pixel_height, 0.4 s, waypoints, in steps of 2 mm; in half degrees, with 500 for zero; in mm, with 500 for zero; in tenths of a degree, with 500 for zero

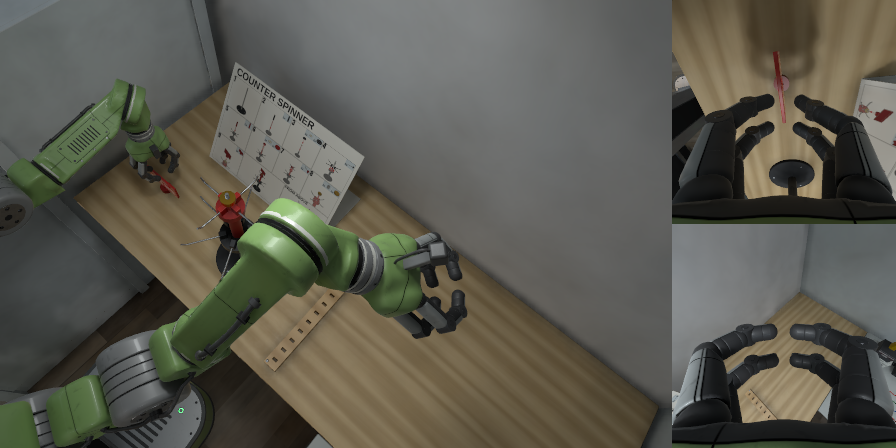R 192 537 165, 82 58 3, 3 0 -100, 11, tips 19 -14 130, 18 14 130, -18 14 131, -18 -14 131. L -374 1002 614, 0 100 -1, 73 1 68, 21, tips 18 19 147, 18 -19 146, -18 -19 147, -18 19 147. Base. Camera 1938, 7 90 43, 100 -8 0

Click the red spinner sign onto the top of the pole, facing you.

R449290700500501500500t500500500i500500500m500500499r500500499 L155169458501484500501t500501500i500500500m500500500r500500500 B500500500
